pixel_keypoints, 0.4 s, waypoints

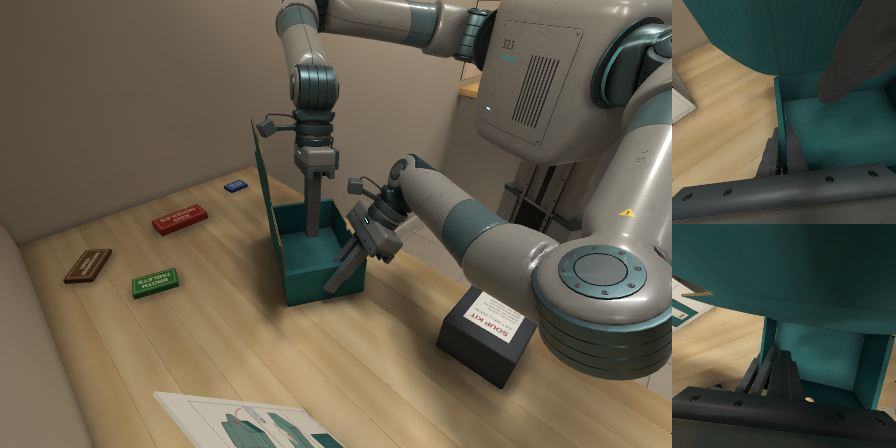R -47 12 664, -4 93 37, -28 -37 89, 0. L -12 117 675, -57 75 32, -29 -55 78, 9. Base. Camera 1405, 2 -82 -57

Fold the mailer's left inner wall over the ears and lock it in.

R475466459477561452474553462 L528524505492584502495596509 B500500500
